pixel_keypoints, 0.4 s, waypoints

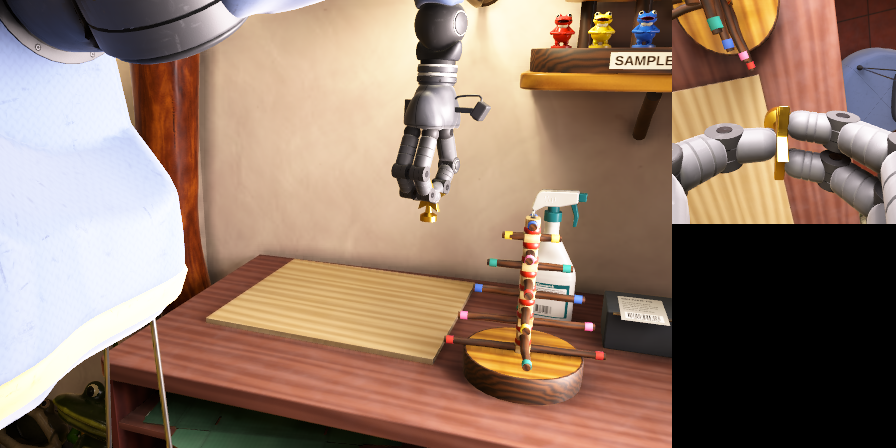R 144 -38 970, -4 98 22, -60 15 -79, 3, tips 0 -15 158, 15 11 160, -15 10 160. Base. Camera 524, 0 -96 -27

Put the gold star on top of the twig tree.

R670311473665430470664431470t500504498i500497498m500497498 B500500500
